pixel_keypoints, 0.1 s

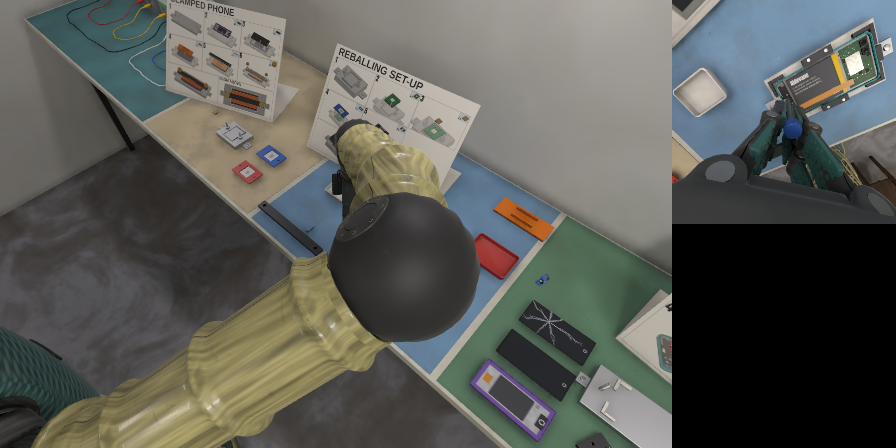R 41 -20 949, 0 58 81, 1 81 -58, 8. Base. Camera 856, -1 -58 -81

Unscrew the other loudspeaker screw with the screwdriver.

R518437498515483496516493501 B500500500
